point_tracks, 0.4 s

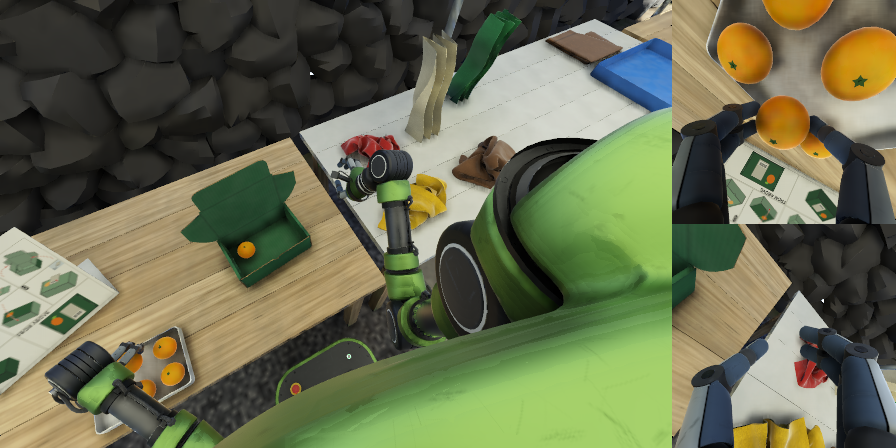R 16 -147 830, -38 -37 85, 32 -91 -26, 34, tips 0 -26 146, 12 25 146, -12 25 147. L -536 362 718, -20 12 97, -31 93 -18, 49, tips 0 33 145, 12 -33 147, -12 -34 147. Base. Head -29 60. Camera 1669, 0 -50 -87
0: (358.3, 183.8, 0.729)
1: (337.4, 182.4, 0.837)
2: (343.3, 165.0, 0.823)
3: (0.000, -0.026, 0.146)
4: (0.012, 0.025, 0.146)
5: (-0.012, 0.025, 0.147)
10: (98.4, 383.4, 0.601)
11: (121.4, 376.9, 0.711)
12: (133.5, 349.4, 0.724)
13: (0.000, 0.033, 0.145)
14: (0.012, -0.033, 0.147)
15: (-0.012, -0.034, 0.147)
base: (0.000, 0.000, 0.000)
head: (-0.500, 1.052)

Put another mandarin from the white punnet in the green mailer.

0: (358.3, 183.9, 0.729)
1: (337.4, 182.5, 0.838)
2: (343.3, 165.0, 0.823)
4: (0.012, 0.025, 0.147)
10: (106.7, 358.0, 0.585)
11: (134.2, 349.6, 0.700)
12: (146.6, 329.8, 0.708)
13: (0.000, 0.023, 0.143)
14: (0.012, -0.026, 0.146)
15: (-0.012, -0.025, 0.145)
